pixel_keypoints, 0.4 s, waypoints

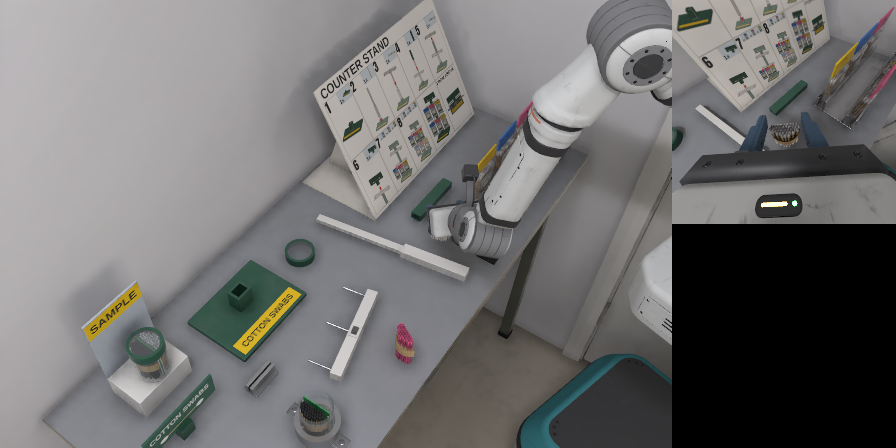R 207 -29 1317, -13 -20 97, 99 -14 10, 48. Camera 1827, -1 -66 -75

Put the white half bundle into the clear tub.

R628510446573512435599488449
